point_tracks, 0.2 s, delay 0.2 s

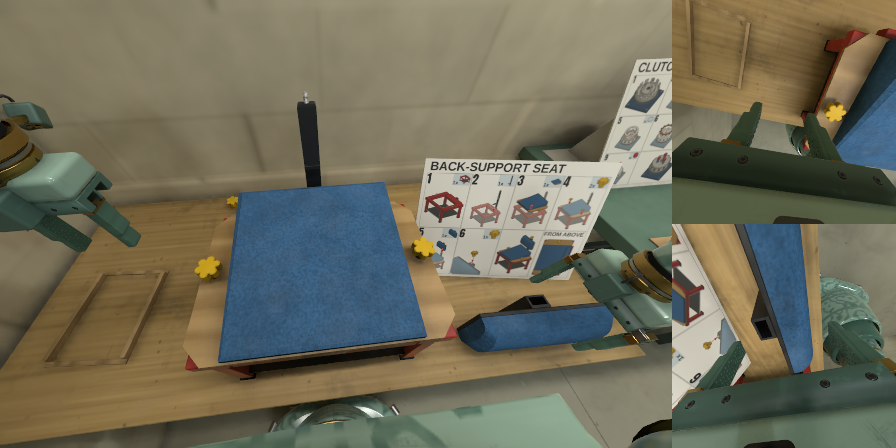R 409 156 417, -26 61 75, 8 79 -61, 110. L -320 21 314, 1 62 79, 99 -9 6, 56. Base. Camera 565, 0 -62 -78
0: (641.6, 280.5, 0.327)
1: (536.4, 275.3, 0.456)
2: (585.2, 347.9, 0.377)
10: (2.4, 167.5, 0.219)
11: (132.1, 235.4, 0.316)
12: (73.4, 240.8, 0.311)
base: (0.000, 0.000, 0.000)

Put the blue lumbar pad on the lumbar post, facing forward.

0: (635.2, 283.6, 0.333)
1: (533.2, 277.6, 0.463)
2: (580.5, 349.5, 0.383)
10: (2.7, 167.5, 0.220)
11: (132.2, 235.4, 0.316)
12: (73.5, 240.8, 0.311)
